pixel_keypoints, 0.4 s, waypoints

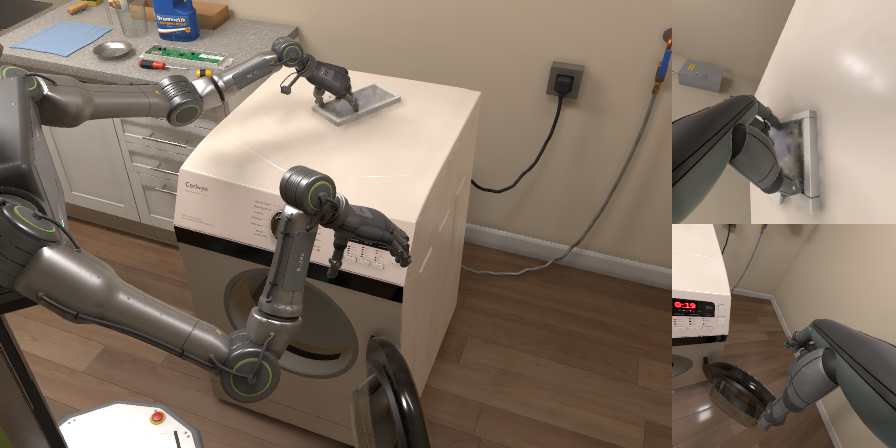R 57 74 1297, 3 78 62, 93 -25 28, 114, tips 18 -13 147, 25 124 148, 5 125 149, -15 125 145, -33 123 122. L 7 -353 1976, 17 39 91, -96 -16 25, 60, tips 17 -3 148, 17 -109 149, 7 -52 89, -12 -48 79, -26 -46 71. Camera 1967, -3 -78 -62

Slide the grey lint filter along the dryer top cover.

R528481501496567501558540501 L470290498470324499494335490t502501500i501500501m500500500l500500500
